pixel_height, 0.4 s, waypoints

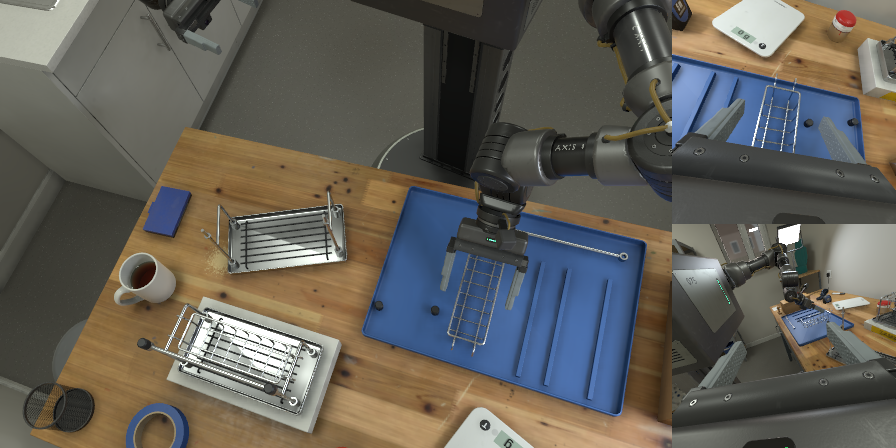R -299 721 752, 84 7 -53, -54 3 -84, 110. L 110 927 280, -26 66 -70, -94 0 34, 102. Camera 1028, -13 90 41, 99 15 0

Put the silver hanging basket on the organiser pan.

R232023307 L473306044500500500482
